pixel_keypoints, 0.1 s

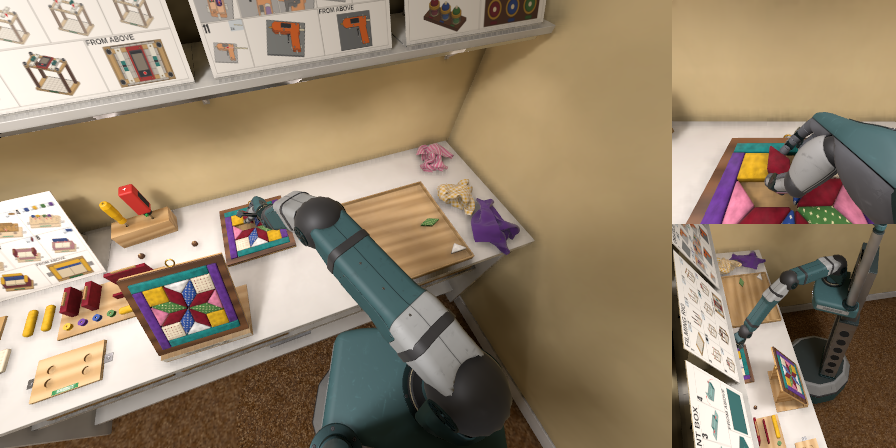R -333 -32 1004, -64 43 64, 1 -83 56, 20, tips 15 24 124, 15 73 125, 7 45 67. Base. Head 9 56. Camera 864, 0 -56 -83

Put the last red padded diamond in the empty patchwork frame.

R427464504411491508412483499t500505499i501495499m500500500 B500500500 E500500
